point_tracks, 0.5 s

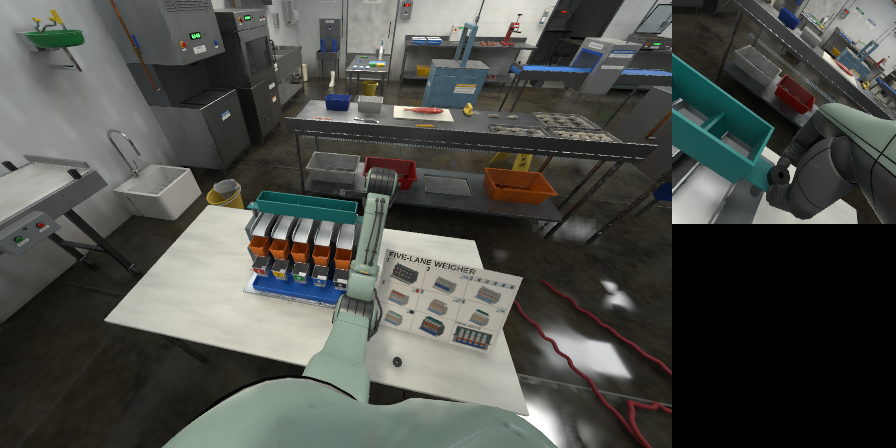R 119 -31 826, 0 70 71, 19 -70 69, 13, tips 19 33 149, 21 76 151, 9 54 84, -13 51 75. Base. Head -33 45. Camera 881, 0 -71 -71
0: (371.5, 187.4, 0.741)
1: (367.4, 217.4, 0.815)
2: (368.2, 211.4, 0.838)
3: (0.019, 0.033, 0.149)
4: (0.021, 0.076, 0.151)
5: (0.009, 0.054, 0.084)
6: (-0.013, 0.051, 0.075)
base: (0.000, 0.000, 0.000)
head: (-0.585, 0.786)

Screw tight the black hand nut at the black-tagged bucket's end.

0: (371.4, 187.3, 0.741)
1: (367.2, 217.3, 0.815)
2: (368.0, 211.4, 0.837)
3: (0.003, 0.035, 0.149)
4: (0.037, 0.074, 0.150)
5: (0.009, 0.054, 0.083)
head: (-0.587, 0.786)
